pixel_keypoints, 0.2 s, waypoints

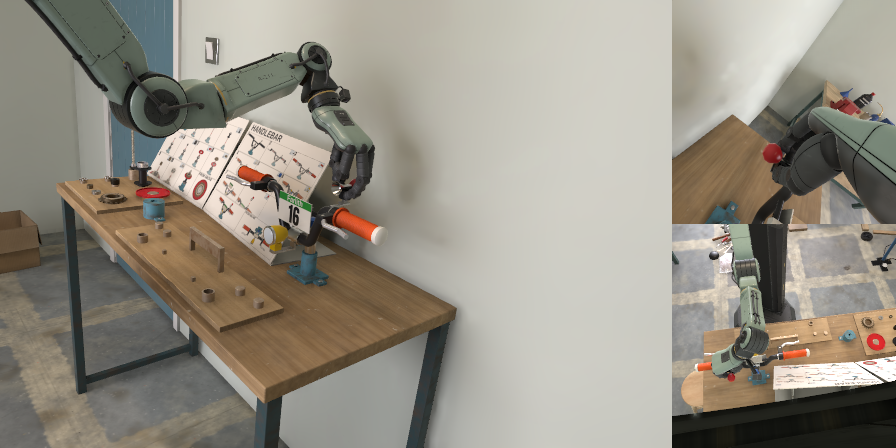R 22 -70 1012, -11 94 33, 68 31 -66, 10, tips 19 41 148, 31 68 150, 9 71 149, -13 52 67. Base. Camera 498, 11 -94 -33

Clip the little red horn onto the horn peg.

R517363502506449499513453505t504531487i497485494m499486494r500499501 B500500500
